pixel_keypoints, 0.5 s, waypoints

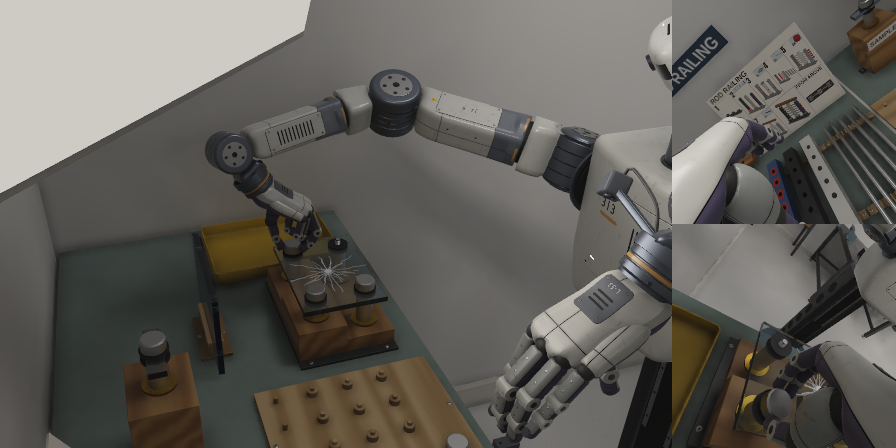R -83 37 1275, -1 87 49, 100 -3 8, 27, tips 16 26 124, 24 69 125, 6 68 125, -10 43 55, -22 42 51. L 208 163 636, -1 87 50, 96 -14 26, 96, tips 15 12 123, 21 -106 124, 4 -106 125, -13 -107 122, -28 -104 102. Base. Camera 1596, 0 -87 -50

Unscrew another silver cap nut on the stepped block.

R454442499444519515468536486t499491500i500507500m500508500r500498505l500498504 L741601501 B500500500
